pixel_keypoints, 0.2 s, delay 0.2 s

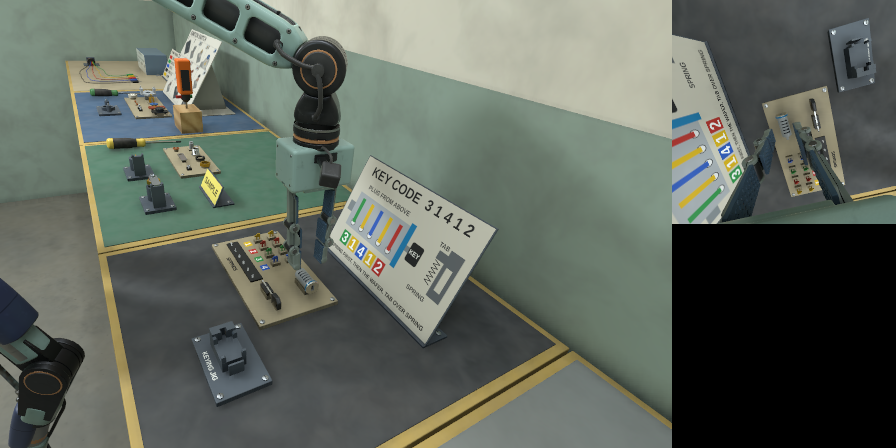R -44 44 642, -9 87 49, -85 18 -49, 34. Camera 437, 9 -87 -49

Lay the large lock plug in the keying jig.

R474459520
